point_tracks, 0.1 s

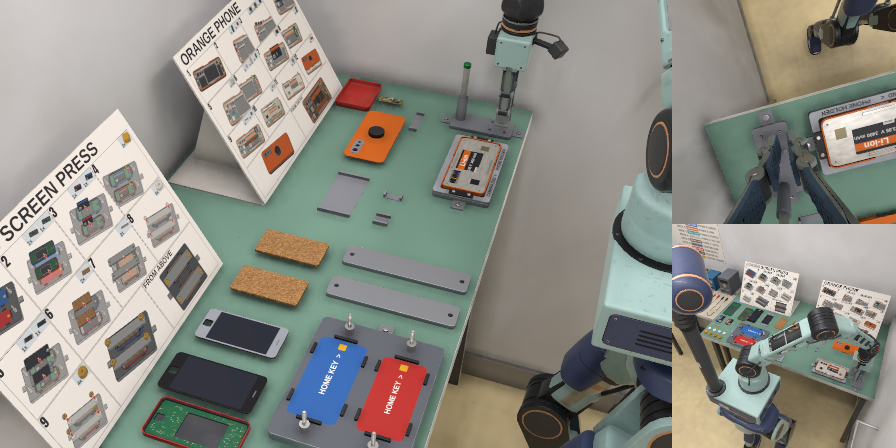R 326 -213 1628, -2 77 64, -34 60 -72, 12. Base. Camera 933, 2 -76 -64
0: (512.4, 58.2, 1.551)
1: (504.5, 109.2, 1.639)
2: (501.3, 117.5, 1.616)
base: (0.000, 0.000, 0.000)

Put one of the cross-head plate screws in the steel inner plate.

0: (511.7, 65.7, 1.564)
1: (503.9, 115.6, 1.653)
2: (500.6, 124.0, 1.630)
